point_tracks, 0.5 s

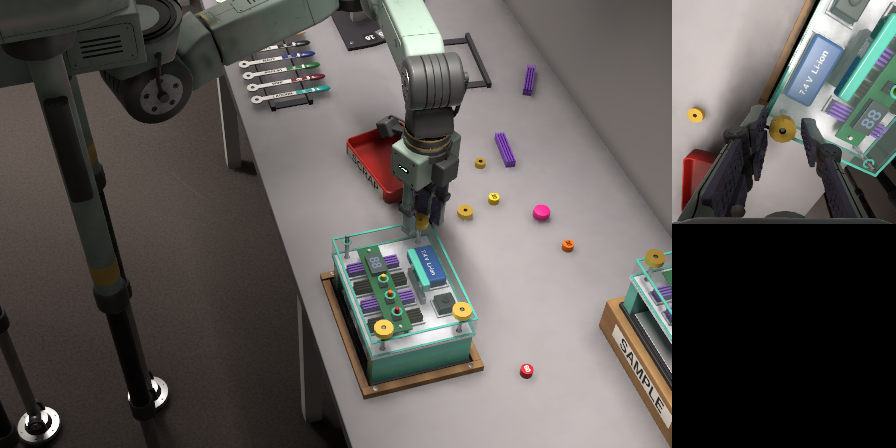R 121 -12 1394, 0 69 73, -73 49 -46, 33. Base. Camera 1135, 0 -68 -73
0: (424.6, 153.7, 1.306)
1: (431.7, 206.1, 1.406)
2: (406.1, 224.1, 1.381)
base: (0.000, 0.000, 0.000)

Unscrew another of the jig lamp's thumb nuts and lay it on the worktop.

0: (424.8, 153.9, 1.307)
1: (428.0, 208.9, 1.403)
2: (410.1, 221.6, 1.385)
